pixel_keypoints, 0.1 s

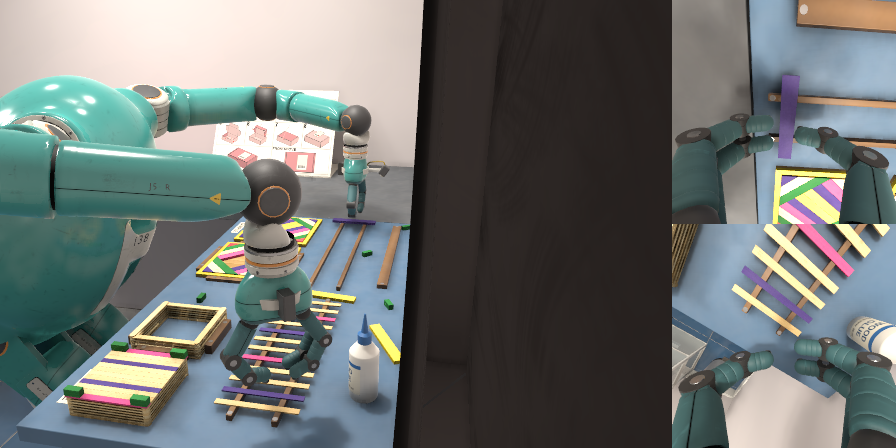R -70 186 660, 1 94 35, 88 -17 44, 20, tips 0 -19 129, 12 18 131, -12 18 131. L 46 -24 1353, 0 94 35, -18 34 -92, 20, tips 0 19 130, 12 -18 131, -12 -18 131. Base. Camera 1272, 0 -94 -34

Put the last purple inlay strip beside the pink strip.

R437595500425734499459718502t500500500i500499500m500500500 L518419500516492498520484503t500500500i500500500m500500500 B500500500
